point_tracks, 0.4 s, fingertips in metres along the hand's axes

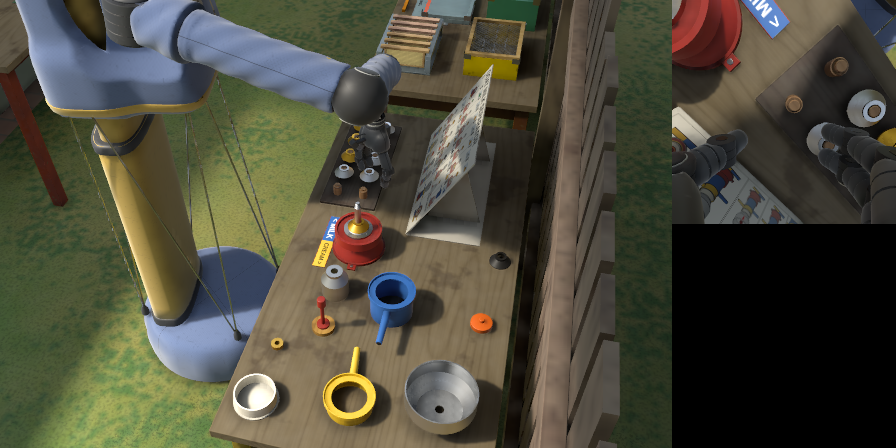R 116 -155 2152, 4 71 70, -51 -59 63, 81, tips 0 -52 177, 15 51 178, -15 51 178. Base. Camera 1507, -4 -71 -71
0: (373.9, 139.2, 2.067)
1: (383.2, 180.4, 2.120)
2: (365.0, 162.0, 2.183)
3 thumb: (0.000, -0.052, 0.177)
4 index: (0.015, 0.051, 0.178)
5 middle: (-0.015, 0.051, 0.178)
base: (0.000, 0.000, 0.000)

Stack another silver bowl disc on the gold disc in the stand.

0: (368.4, 132.6, 2.132)
1: (377.3, 172.9, 2.184)
2: (360.4, 154.9, 2.249)
